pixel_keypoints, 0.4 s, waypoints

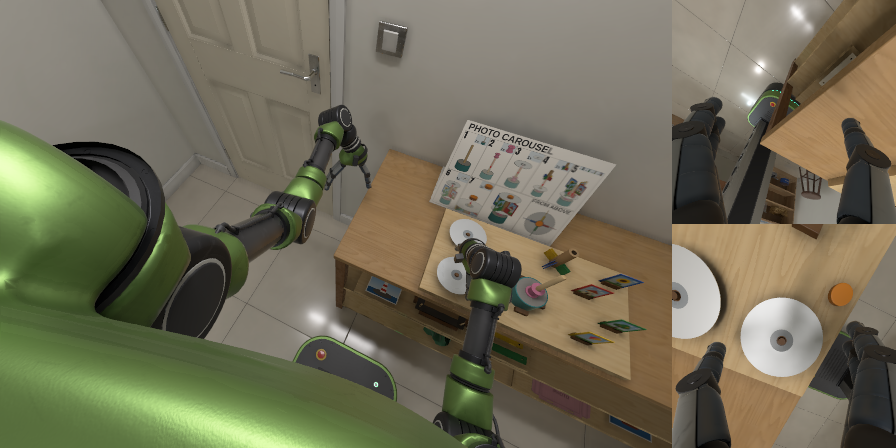R 379 139 818, 21 47 86, 6 87 -49, 126, tips 0 -75 145, 12 74 146, -12 74 147. L 42 -136 960, -12 71 70, 98 -2 18, 126, tips 0 75 145, 12 -74 147, -12 -74 147. Base. Camera 870, 0 -49 -87

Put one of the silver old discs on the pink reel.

R627553552612541544625609549t500500500i500500500m500500500 B500500500
